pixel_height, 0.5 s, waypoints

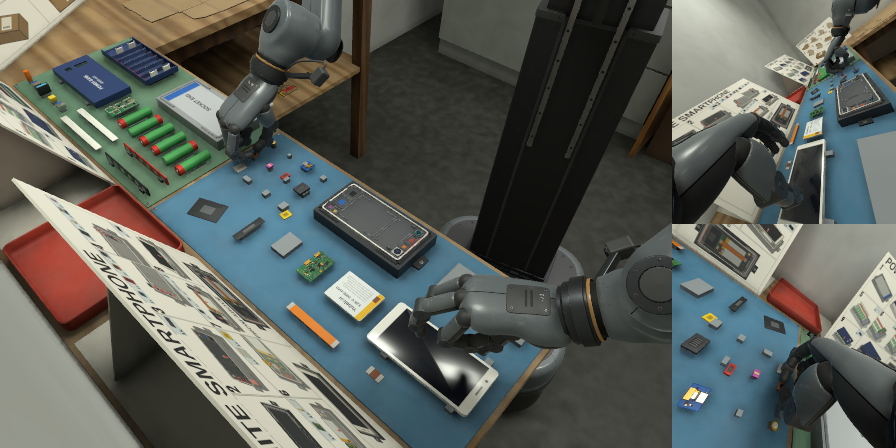R -149 595 704, 0 100 0, -81 0 -59, 0, tips 17 35 108, 25 56 109, 6 44 75, -13 40 66. L 134 530 312, -33 94 8, 91 34 -23, 60, tips 17 -8 124, 27 -84 125, 6 -85 124, -13 -41 67. Camera 604, 0 74 67, 100 1 0

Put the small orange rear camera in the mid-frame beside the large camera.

R251146025500499499500t500501500i499497500m500500498r500501498 L454332074500500500501t500501500i500500500m500500500r500500499
